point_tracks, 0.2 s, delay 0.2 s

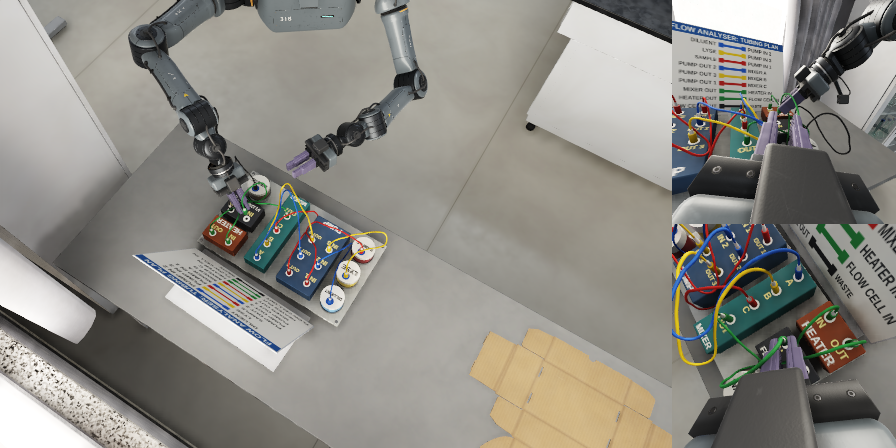R -269 -49 1535, 31 77 56, -80 53 -28, 12. L -122 -156 1531, -80 53 -28, -60 -73 32, 20. Base. Camera 2249, 4 -42 -91
0: (223.3, 171.5, 1.468)
1: (245.9, 203.0, 1.539)
2: (236.6, 208.8, 1.530)
10: (326.3, 147.9, 1.565)
11: (288.6, 163.5, 1.537)
12: (296.6, 173.3, 1.524)
base: (0.000, 0.000, 0.000)

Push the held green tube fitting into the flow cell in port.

0: (224.5, 174.6, 1.483)
1: (244.9, 206.8, 1.553)
2: (239.1, 210.4, 1.547)
